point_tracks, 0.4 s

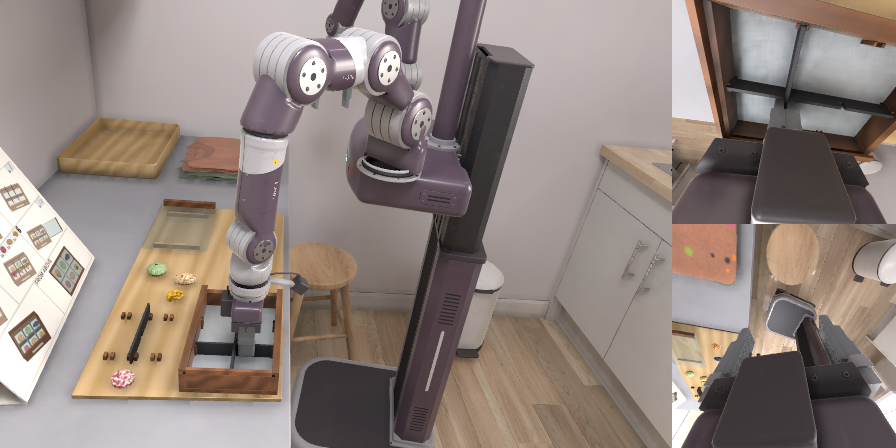R -17 -366 1537, -12 87 47, 87 -14 47, 94. L -161 222 916, -12 88 47, -7 -48 88, 3. Base. Camera 1488, 12 -87 -47
0: (334.1, 62.0, 1.480)
1: (312.7, 102.9, 1.510)
2: (345.7, 102.0, 1.564)
10: (248.2, 292.0, 0.860)
11: (246.4, 341.6, 0.926)
12: (245.3, 350.4, 0.906)
base: (0.000, 0.000, 0.000)

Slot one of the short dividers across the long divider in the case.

0: (334.3, 62.0, 1.481)
1: (312.9, 102.9, 1.511)
2: (345.8, 102.0, 1.564)
10: (248.5, 292.3, 0.860)
11: (247.5, 335.1, 0.943)
12: (244.5, 358.0, 0.890)
